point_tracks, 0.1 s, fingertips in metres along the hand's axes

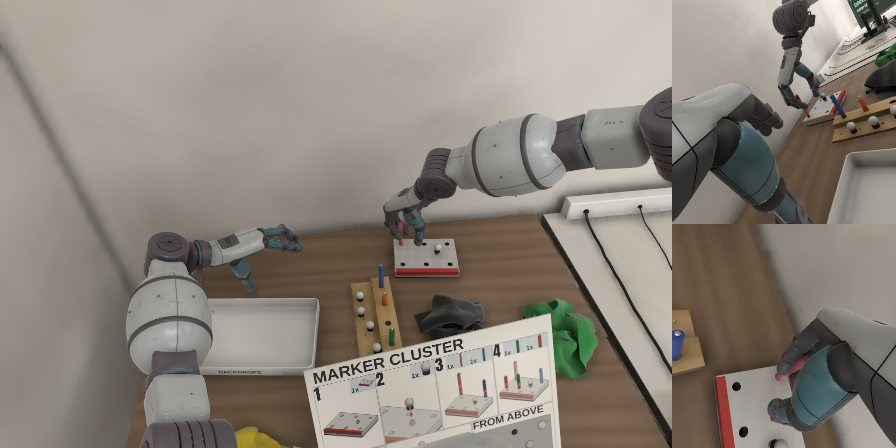R 186 30 1223, 26 73 63, -69 -32 65, 34, tips 22 31 153, 30 86 155, 6 84 154. L -146 99 1123, 47 45 76, -70 71 2, 119, tips 21 14 152, 30 -130 154, 6 -130 154. Base. Camera 931, -6 -74 -66
0: (399.7, 199.0, 1.147)
1: (416.5, 238.4, 1.205)
2: (399.9, 231.3, 1.240)
3 thumb: (0.022, 0.031, 0.153)
4 index: (0.030, 0.086, 0.155)
5 middle: (0.006, 0.084, 0.154)
10: (240.8, 243.8, 1.032)
11: (251.8, 286.3, 1.124)
12: (293.5, 244.2, 1.122)
13 thumb: (0.021, 0.014, 0.152)
14 index: (0.030, -0.130, 0.154)
15 middle: (0.006, -0.130, 0.154)
base: (0.000, 0.000, 0.000)

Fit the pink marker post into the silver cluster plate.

0: (399.8, 198.7, 1.146)
1: (416.4, 238.1, 1.205)
2: (400.0, 231.1, 1.239)
4 index: (0.027, 0.085, 0.155)
5 middle: (0.008, 0.083, 0.154)
10: (240.7, 243.8, 1.032)
11: (251.8, 286.3, 1.123)
12: (293.4, 244.2, 1.121)
13 thumb: (0.021, 0.013, 0.152)
